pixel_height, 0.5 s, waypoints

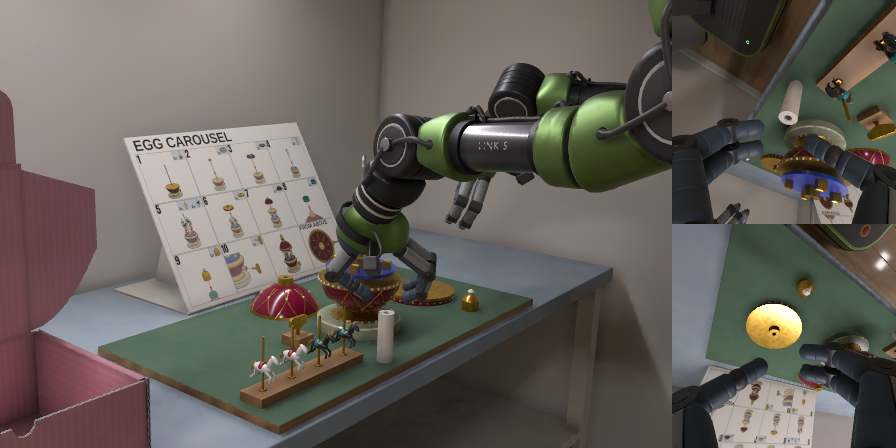R 198 279 1258, -34 94 3, -8 0 -100, 30, tips 0 -24 130, 12 23 131, -12 23 131. L 78 327 1004, 23 90 37, -96 16 21, 38, tips 0 28 129, 12 -27 130, -12 -27 131. Base. Camera 422, 1 22 98, 100 -3 0

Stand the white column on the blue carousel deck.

R453222144500500500499t500500500i500500500m500500500 L386322062500500500477t500488499i500511500m500511500 B501500500
